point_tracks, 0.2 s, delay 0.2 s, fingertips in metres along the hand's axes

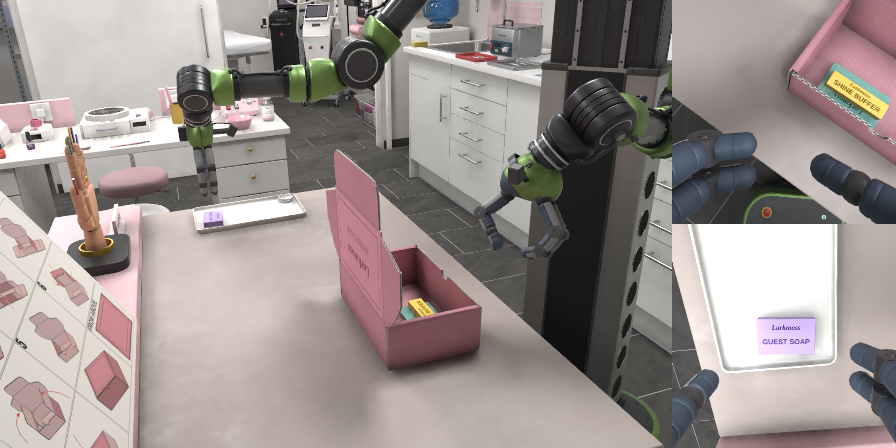R -300 -99 1353, 5 92 39, 29 36 -89, 97, tips 0 -58 145, 12 56 146, -12 56 147. L 265 46 879, -24 97 7, -73 -23 64, 34, tips 0 26 129, 12 -26 130, -12 -25 131. Base. Camera 527, -5 -92 -39
0: (198.3, 129.4, 1.306)
1: (203.5, 172.9, 1.405)
2: (208.0, 188.0, 1.301)
3 thumb: (0.000, -0.058, 0.145)
4 index: (0.012, 0.056, 0.146)
5 middle: (-0.012, 0.056, 0.147)
10: (531.4, 175.8, 0.870)
11: (494.2, 248.8, 0.896)
12: (527.5, 258.1, 0.861)
13 thumb: (0.000, 0.026, 0.129)
14 index: (0.012, -0.026, 0.130)
15 middle: (-0.012, -0.025, 0.131)
base: (0.000, 0.000, 0.000)

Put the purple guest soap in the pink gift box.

0: (200.7, 142.1, 1.319)
1: (205.8, 185.1, 1.412)
2: (210.3, 199.1, 1.321)
3 thumb: (0.000, -0.050, 0.145)
4 index: (0.012, 0.050, 0.146)
5 middle: (-0.012, 0.050, 0.146)
10: (531.4, 175.7, 0.870)
11: (494.1, 248.6, 0.896)
12: (527.5, 258.0, 0.861)
13 thumb: (0.000, 0.025, 0.129)
15 middle: (-0.012, -0.026, 0.130)
